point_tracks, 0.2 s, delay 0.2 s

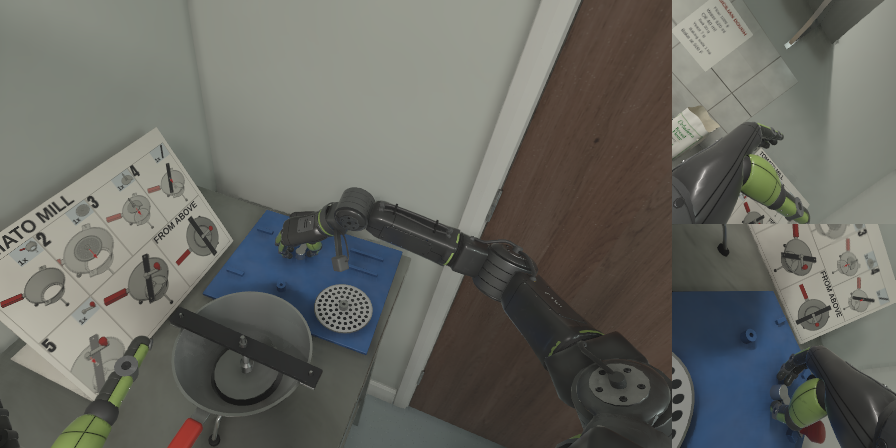R -81 64 951, -6 45 89, -100 -9 -2, 29, tips 15 25 124, 23 70 125, 6 69 125, -10 40 66, -22 39 60. L -218 102 330, -13 -77 63, 98 2 22, 96, tips 15 12 123, 21 -106 124, 4 -106 125, -13 -107 122, -28 -104 102. Camera 727, 7 -73 -68
0: (298.0, 228.1, 0.844)
1: (310.0, 252.3, 0.951)
2: (288.1, 250.4, 0.950)
3: (0.015, 0.025, 0.124)
4: (0.023, 0.070, 0.125)
5: (0.006, 0.069, 0.125)
6: (-0.010, 0.040, 0.066)
7: (-0.022, 0.039, 0.060)
10: (0.0, 543.6, 0.254)
11: (137.3, 349.5, 0.343)
12: (-28.7, 356.4, 0.317)
13: (0.015, 0.012, 0.123)
14: (0.021, -0.106, 0.124)
15: (0.004, -0.106, 0.125)
16: (-0.013, -0.107, 0.122)
17: (-0.028, -0.104, 0.102)

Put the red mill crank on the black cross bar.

0: (298.0, 228.0, 0.844)
1: (307.7, 252.0, 0.951)
2: (290.4, 250.5, 0.950)
3: (0.015, 0.029, 0.124)
4: (0.023, 0.063, 0.125)
5: (0.006, 0.061, 0.126)
7: (-0.021, 0.039, 0.060)
10: (0.3, 543.5, 0.254)
11: (137.5, 349.4, 0.343)
12: (-28.5, 356.3, 0.317)
